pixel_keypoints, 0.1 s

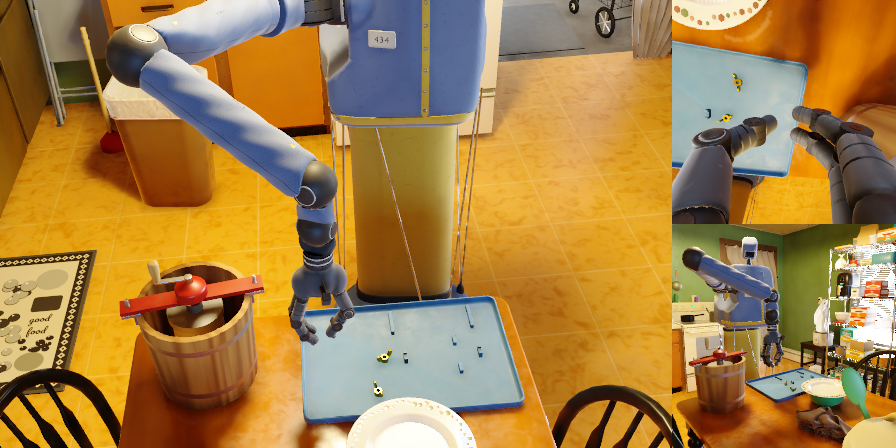R -30 225 1717, 3 84 55, -99 10 -11, 17, tips 0 -20 176, 15 19 178, -15 20 177. Base. Camera 1436, -5 -78 -63

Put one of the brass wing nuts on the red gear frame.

R503616508514677510495683508t500497501i500502501m500502501 B500500500
